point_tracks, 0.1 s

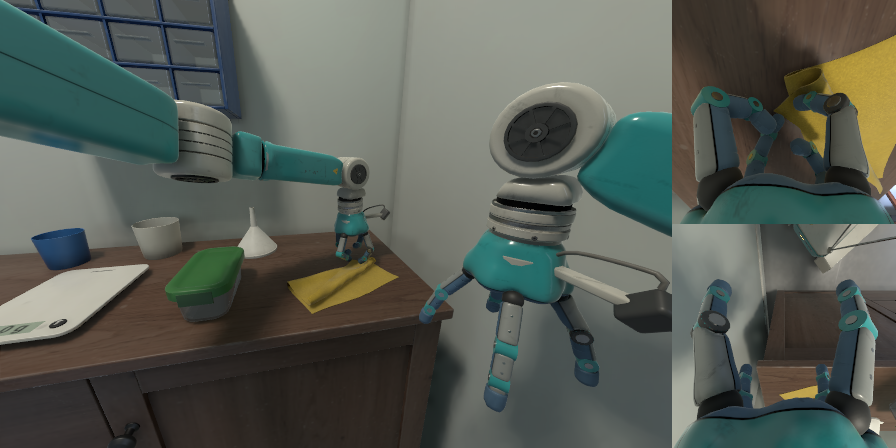R 177 130 251, 0 95 31, -84 -17 52, 126, tips 0 -73 123, 72 0 123, 0 72 123, -72 0 123. L 42 87 569, 6 93 35, 86 13 -50, 18, tips 0 23 120, 19 0 91, 0 -9 122, -19 0 91. Camera 1068, 0 -95 -30
0: (520.1, 238.9, 0.214)
1: (585.7, 372.1, 0.213)
2: (424.9, 313.9, 0.289)
3: (0.000, -0.073, 0.123)
4: (0.072, 0.000, 0.123)
5: (0.000, 0.072, 0.123)
6: (-0.072, 0.000, 0.123)
10: (349.6, 212.2, 0.527)
11: (358.2, 258.7, 0.560)
12: (344.9, 255.6, 0.579)
13: (0.000, 0.023, 0.120)
14: (0.019, 0.000, 0.091)
15: (0.000, -0.009, 0.122)
16: (-0.019, 0.000, 0.091)

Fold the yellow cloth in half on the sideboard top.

0: (519.3, 238.9, 0.216)
1: (584.6, 371.3, 0.214)
2: (424.8, 313.6, 0.290)
10: (349.7, 214.9, 0.529)
11: (356.2, 260.6, 0.564)
12: (347.0, 258.4, 0.578)
13: (0.000, 0.012, 0.122)
14: (0.019, 0.000, 0.090)
15: (0.000, -0.004, 0.121)
16: (-0.019, 0.000, 0.090)
